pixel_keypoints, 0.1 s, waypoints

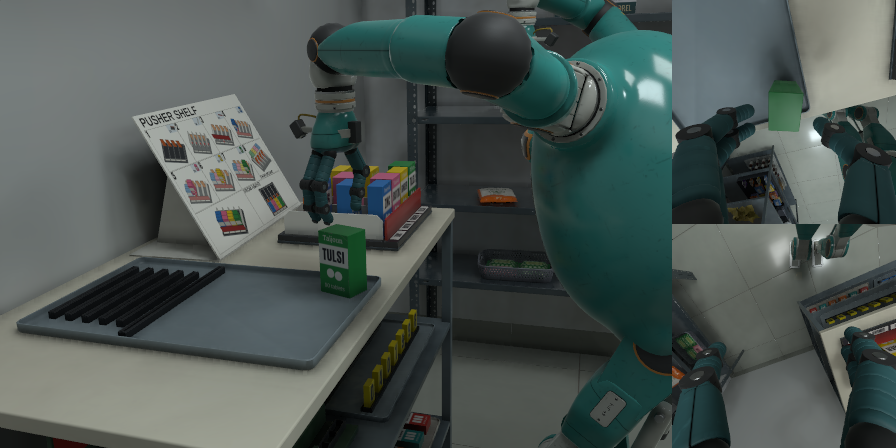R 405 -287 1546, 4 96 27, -64 24 -73, 126, tips 0 -75 146, 12 74 147, -12 74 147. L 5 -25 1066, 4 96 27, 63 -23 74, 65, tips 0 42 145, 12 -40 147, -12 -40 146. Base. Camera 400, -4 -96 -27

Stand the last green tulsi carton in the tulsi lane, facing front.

R683222500695300500666310500 L500362501519470499486487503t500495500i500505500m500505500 B500500500
